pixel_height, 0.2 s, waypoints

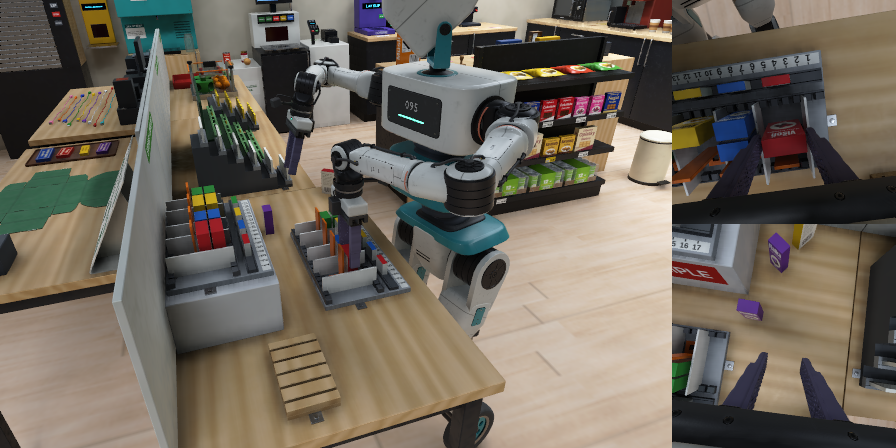R -158 543 1348, -24 97 -8, -31 0 95, 50. L 16 619 957, 0 100 -1, 31 -1 -95, 66. Base. Camera 706, -1 49 87, 100 3 0

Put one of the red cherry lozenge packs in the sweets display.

R288166163501500500500 L348252091501500500503 B500500501
